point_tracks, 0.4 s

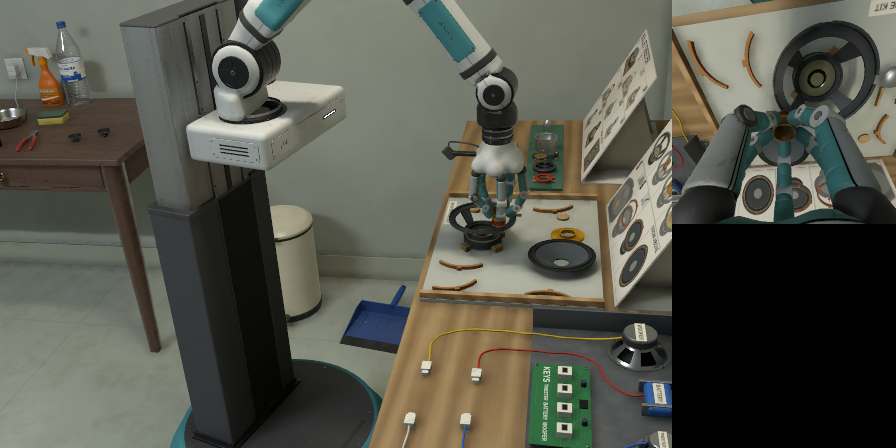R 326 -29 1639, 10 89 44, 96 -20 19, 24, tips 0 -19 147, 19 -6 146, 12 17 147, -12 17 147, -19 -6 147. Base. Camera 863, -9 -89 -45
0: (496.8, 152.9, 1.585)
1: (487.2, 210.7, 1.635)
2: (507.6, 206.3, 1.643)
3: (0.000, -0.019, 0.147)
4: (0.019, -0.006, 0.146)
5: (0.012, 0.017, 0.147)
6: (-0.012, 0.017, 0.147)
7: (-0.019, -0.006, 0.147)
base: (0.000, 0.000, 0.000)

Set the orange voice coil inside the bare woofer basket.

0: (480.5, 155.0, 1.657)
1: (474.8, 209.5, 1.708)
2: (487.9, 206.7, 1.714)
3: (0.000, -0.016, 0.145)
4: (0.015, -0.005, 0.144)
5: (0.008, 0.012, 0.144)
6: (-0.009, 0.014, 0.145)
7: (-0.014, -0.005, 0.144)
